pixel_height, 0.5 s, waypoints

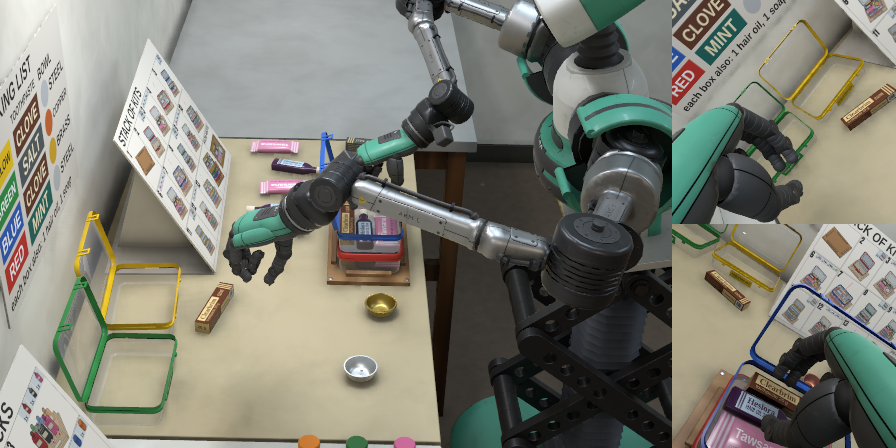R 70 949 1564, -15 98 -12, -99 -15 1, 36, tips 15 21 124, 24 73 125, 7 72 125, -10 40 66, -21 39 59. L -98 878 1250, -8 100 5, 93 9 -35, 15, tips 15 -32 124, 23 -62 125, 6 -62 125, -10 -40 66, -21 -39 60. Base. Camera 1075, 1 54 84, 100 -1 0

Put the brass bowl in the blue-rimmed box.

R375144221503492498499t500500500i500500500m500500500l500500500 L305270151498526497499t500500500m500500500r500500500l500500500 B500500500
